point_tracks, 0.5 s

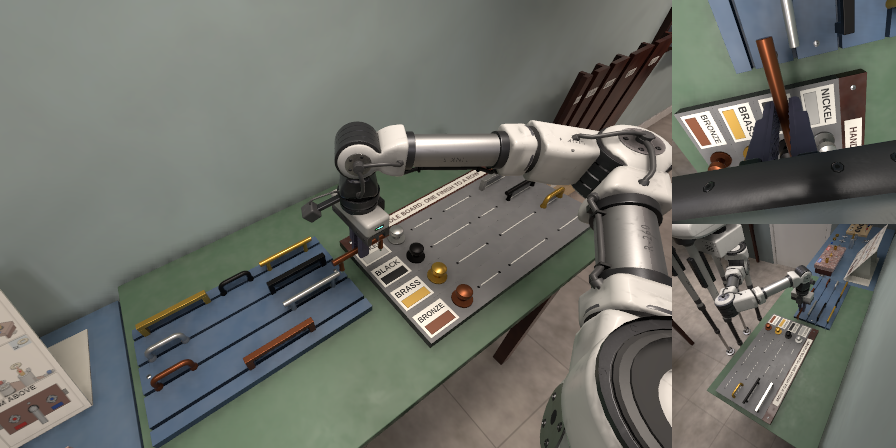R 48 47 633, 8 69 72, -54 -58 61, 11. Base. Camera 613, -8 -70 -71
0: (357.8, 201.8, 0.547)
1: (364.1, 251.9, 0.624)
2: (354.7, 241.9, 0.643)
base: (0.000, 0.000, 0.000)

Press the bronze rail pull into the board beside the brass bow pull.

0: (427.7, 184.4, 0.563)
1: (423.6, 233.7, 0.643)
2: (416.6, 227.8, 0.655)
